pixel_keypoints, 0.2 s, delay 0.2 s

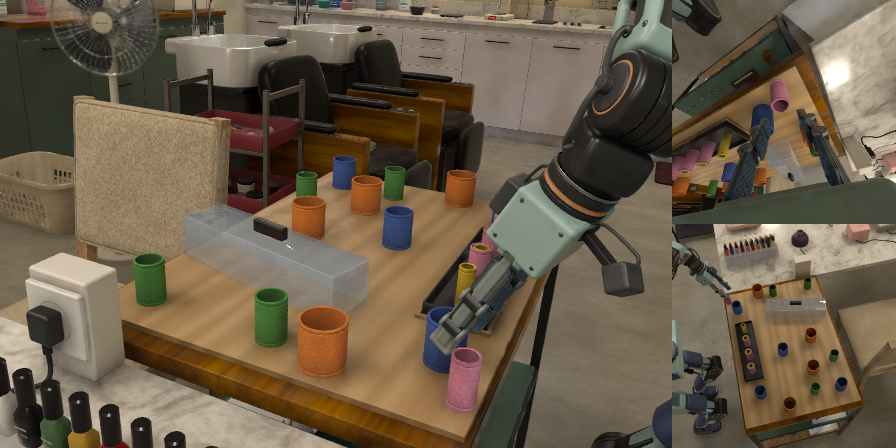R 135 103 658, -38 69 61, -67 26 -70, 48. Base. Camera 443, 4 -93 -37

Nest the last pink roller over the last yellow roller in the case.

R691555510
